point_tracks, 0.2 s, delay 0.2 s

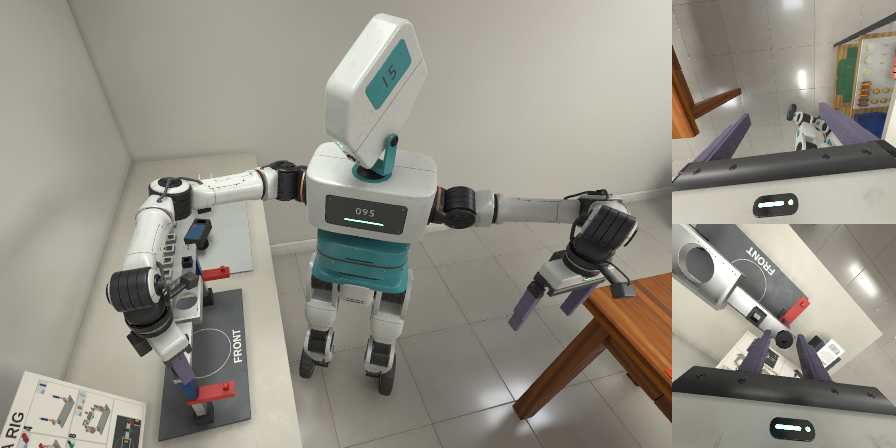R -319 291 725, -3 74 67, 74 47 -48, 48. L 444 197 767, -4 74 67, -95 17 -25, 128. Base. Camera 989, 4 -74 -67
0: (161.0, 335.0, 0.644)
1: (169.9, 355.1, 0.741)
2: (187.5, 377.4, 0.708)
10: (567.6, 279.0, 0.686)
11: (512.5, 322.8, 0.748)
12: (568.2, 306.8, 0.785)
base: (0.000, 0.000, 0.000)

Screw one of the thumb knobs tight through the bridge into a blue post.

0: (161.4, 334.9, 0.644)
1: (160.9, 368.8, 0.719)
2: (196.0, 363.3, 0.730)
10: (567.6, 279.0, 0.686)
11: (512.4, 322.8, 0.748)
12: (568.2, 306.7, 0.785)
